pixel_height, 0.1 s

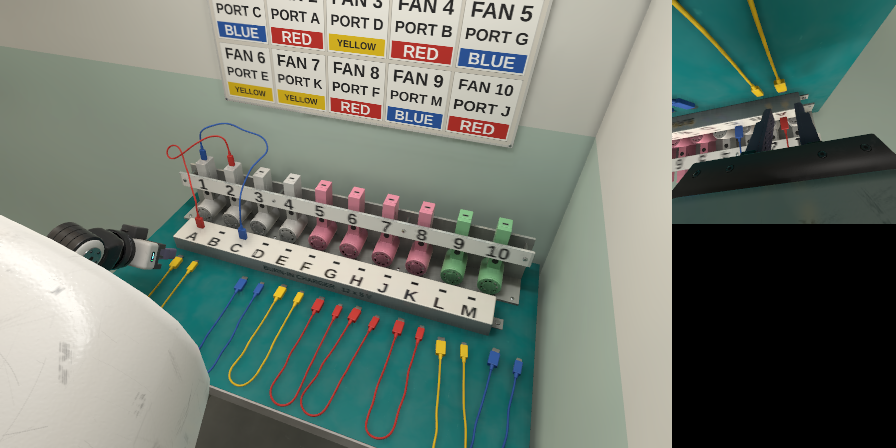R -362 629 657, 22 69 68, -95 0 31, 30. Base. Camera 691, -1 65 76, 100 1 0

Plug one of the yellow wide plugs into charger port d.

R163252055500500500500
